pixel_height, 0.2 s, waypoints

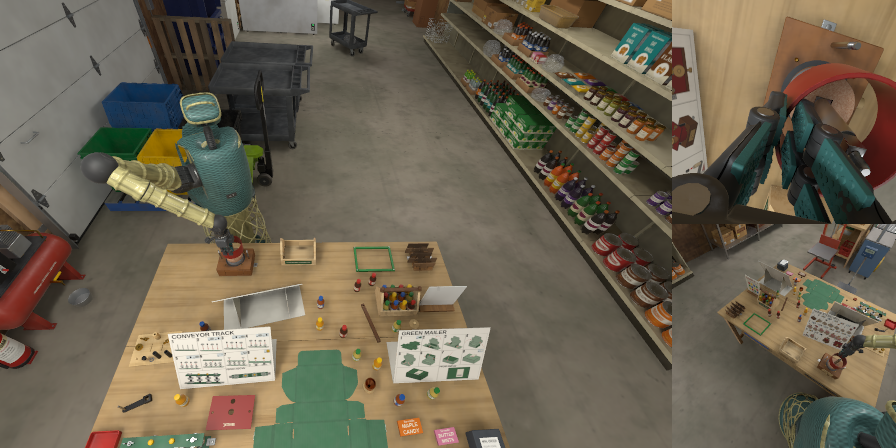R -504 1300 919, -1 100 2, -4 -2 100, 9. Base. Camera 1518, 4 75 66, 100 -6 0

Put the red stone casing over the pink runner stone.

R229255171500500500491
